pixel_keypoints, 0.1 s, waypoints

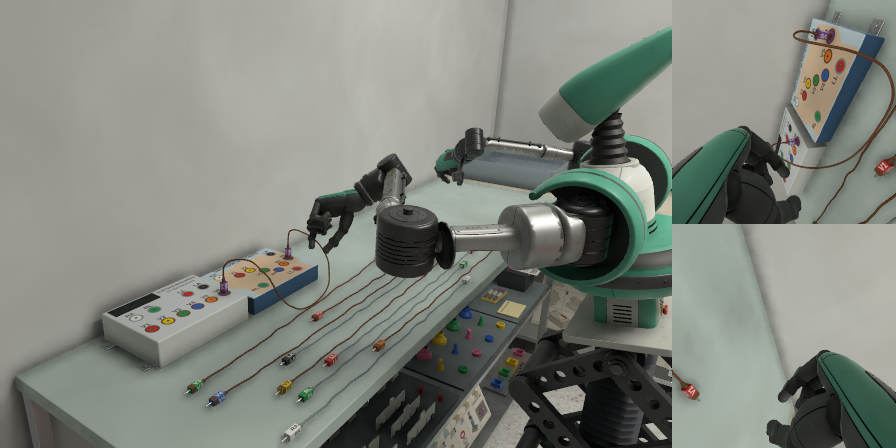R 361 -132 1703, 39 51 77, -81 -21 55, 12, tips 15 28 124, 15 66 126, 7 44 74, -10 40 66, -21 39 59. L -34 46 1182, -40 87 -28, 82 21 -53, 11, tips 15 -28 124, 15 -66 125, 6 -43 74, -10 -40 66, -21 -39 60. Base. Camera 1419, 2 -94 -34

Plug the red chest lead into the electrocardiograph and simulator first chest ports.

R606400500622436499609434502t501500500i500500500m500500500r500500500l500500500 L506458500491533499476527502t501500500i500500500m501500500r500500499l500500500
